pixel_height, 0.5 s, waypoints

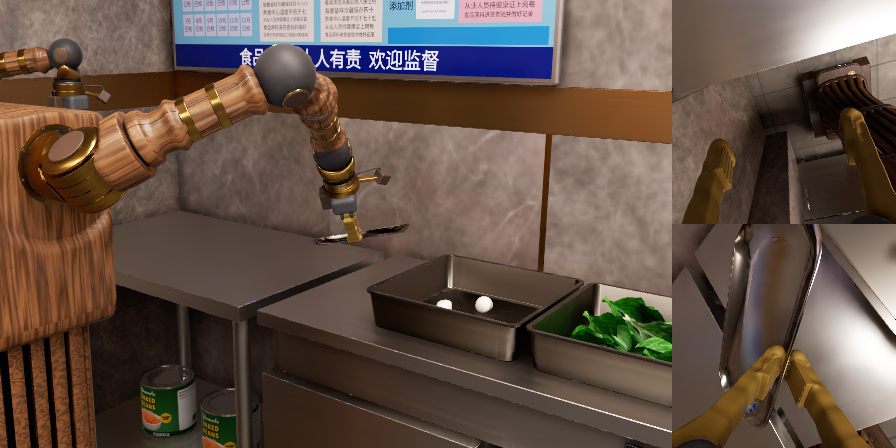R 35 388 1504, 20 87 45, 2 45 -89, 1. L -599 250 1744, 0 100 0, 79 0 -62, 100. Camera 536, 0 24 97, 100 0 0

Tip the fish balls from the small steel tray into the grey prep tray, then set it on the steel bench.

R302240109518492512499 L072148286500500500500
